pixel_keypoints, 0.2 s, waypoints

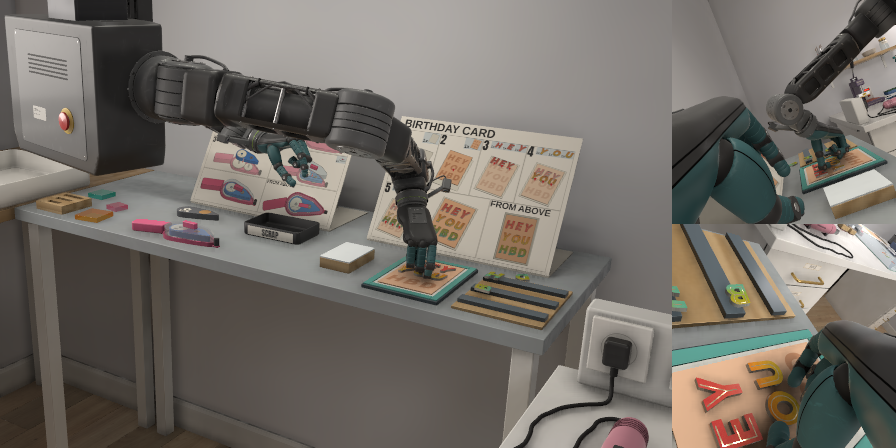R 170 102 1597, -3 95 30, 12 30 -95, 22, tips 17 21 107, 17 73 108, 7 44 72, -10 41 64. L -85 -107 1799, 40 87 -29, -72 49 49, 12, tips 15 -28 125, 15 -66 126, 6 -44 74, -10 -40 66. Base. Camera 1435, 3 -95 -30

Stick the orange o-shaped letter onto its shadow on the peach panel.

R588489500582569502586581498t500500500i500500499m499500502r500499502 L441361500457432499465423501t500500500i500500500m500500500r500500500 B500500500
